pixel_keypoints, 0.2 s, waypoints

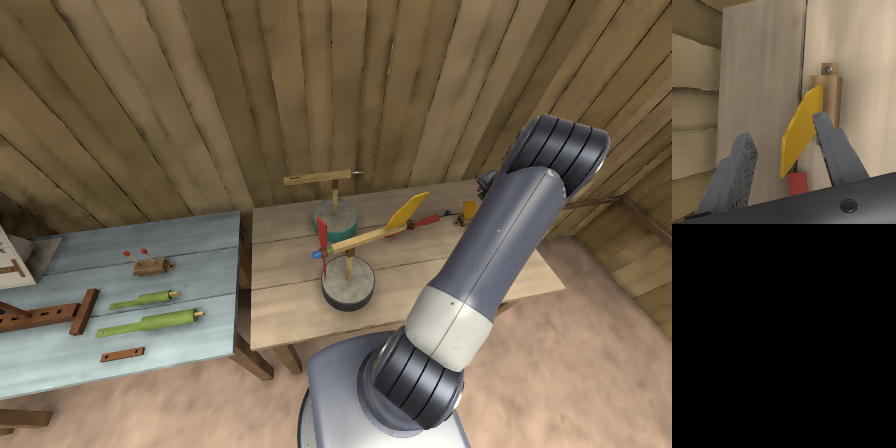R 501 -94 876, 25 8 97, 48 85 -20, 46. Base. Head -12 52. Camera 809, 0 -62 -78

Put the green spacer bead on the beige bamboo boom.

R670460520649464519663486513 B500499500 E499499
